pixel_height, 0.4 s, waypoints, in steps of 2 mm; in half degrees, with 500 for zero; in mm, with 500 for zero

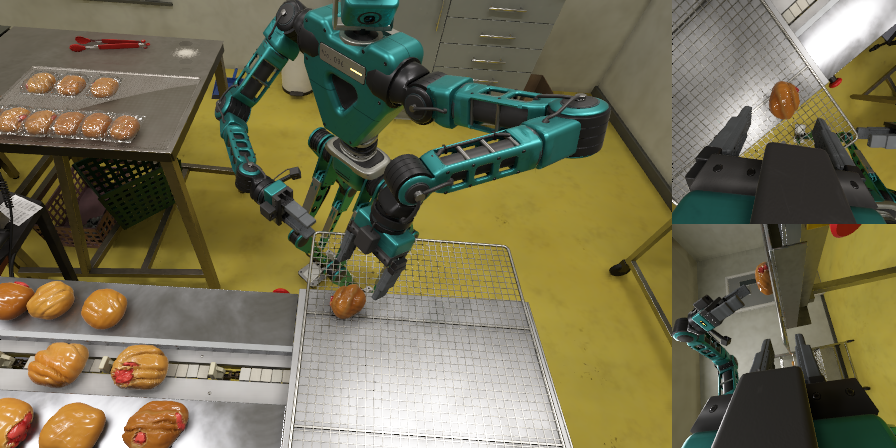R -28 693 561, 73 6 -68, -4 100 5, 32. L 79 601 383, -24 95 -19, -61 0 79, 88. Camera 1622, 4 77 64, 100 -5 0

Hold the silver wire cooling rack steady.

R308228463495501496500 L361273509500500500500
